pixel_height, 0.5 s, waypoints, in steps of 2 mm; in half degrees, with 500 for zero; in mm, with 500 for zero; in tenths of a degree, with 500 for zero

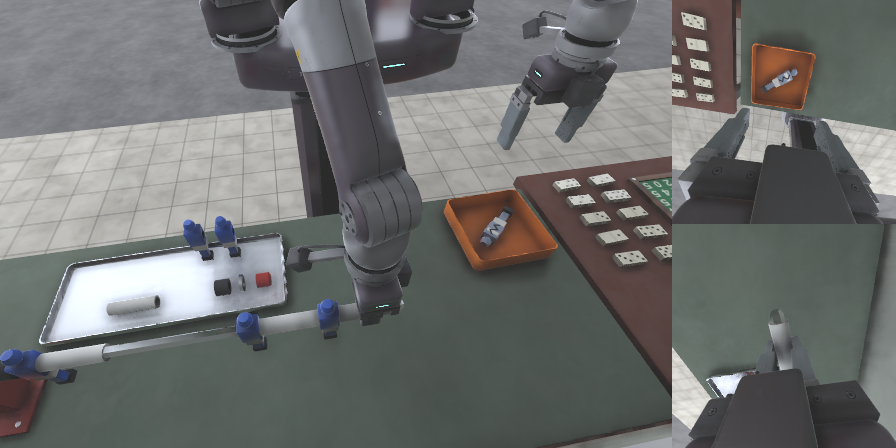R 38 460 209, 0 100 -1, 17 -1 -99, 22. L 320 337 451, 0 100 0, -99 0 -16, 94. Base. Camera 1390, -1 78 63, 100 2 0

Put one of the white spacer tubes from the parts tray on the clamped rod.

R366307465500500501515 L535135527 B500500500
